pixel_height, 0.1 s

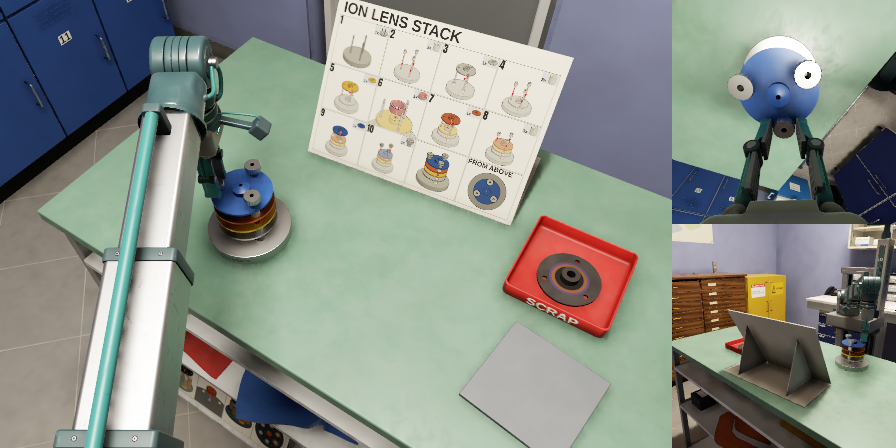R -218 703 653, 0 100 0, -7 0 -100, 31. Camera 845, -2 78 62, 100 3 0

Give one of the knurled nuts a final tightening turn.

R214179142500500500506
